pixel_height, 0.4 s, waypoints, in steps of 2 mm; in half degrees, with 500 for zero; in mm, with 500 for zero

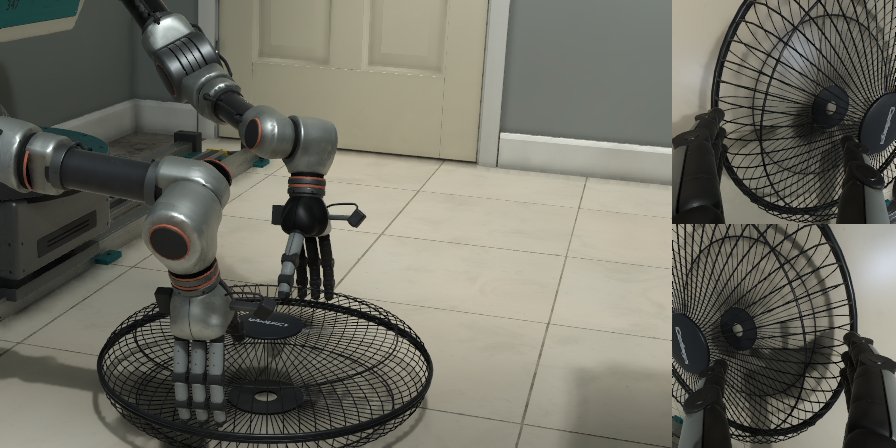R -127 578 1252, 17 93 32, -21 35 -91, 126, tips 0 -76 145, 23 74 147, 0 74 146, -23 74 147. L -34 578 1562, -2 94 -34, -31 -33 -89, 126, tips 0 76 145, 23 -74 147, 0 -75 147, -23 -75 146. Camera 689, 1 29 96, 100 -4 0

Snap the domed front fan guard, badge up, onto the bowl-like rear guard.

R226363057505499497491t500500500i500478506m500475506r500471507 L296288059493501502491t500500500i500525506m500529506r500533506
